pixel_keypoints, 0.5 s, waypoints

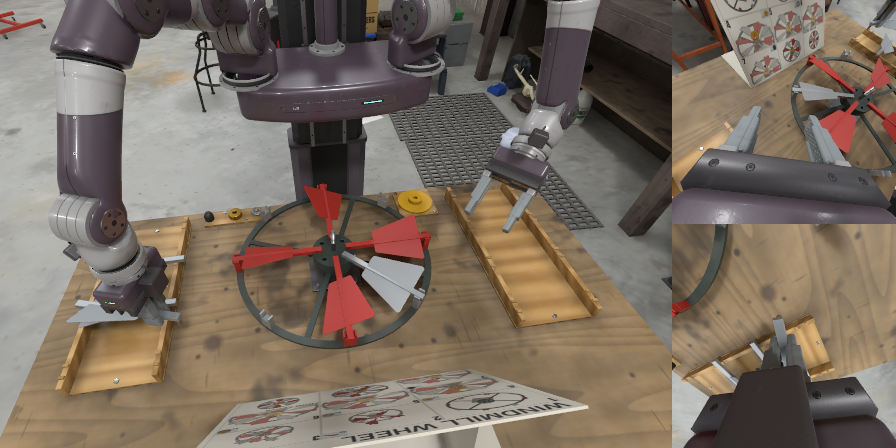R -302 151 614, 2 70 71, -15 70 -69, 11. L 282 -14 673, -51 86 4, -75 -46 48, 62. Base. Camera 672, -2 -70 -71

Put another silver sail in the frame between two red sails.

R354496536379563524370574542 L685403500631473500672503500
